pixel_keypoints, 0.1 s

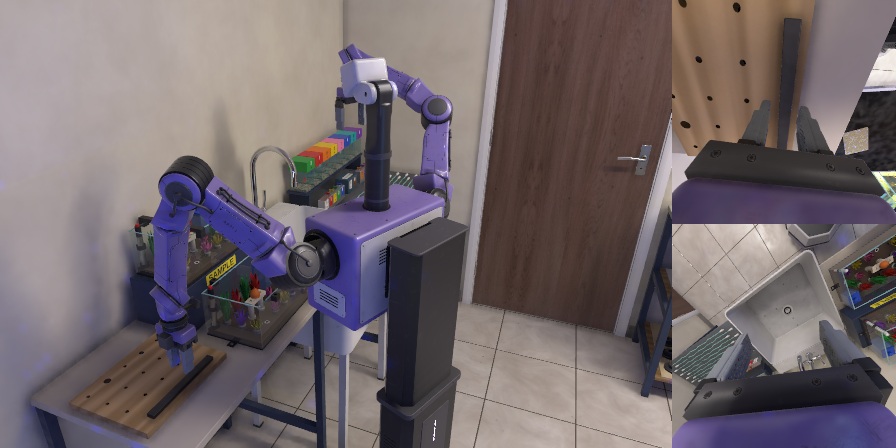R 52 -337 1692, 1 91 41, -72 29 -63, 94. L -401 363 1307, 1 91 41, 87 20 -46, 39. Base. Camera 929, -1 -91 -41

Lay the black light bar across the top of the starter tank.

R514295500 L339669501355730503337721498 B500500500
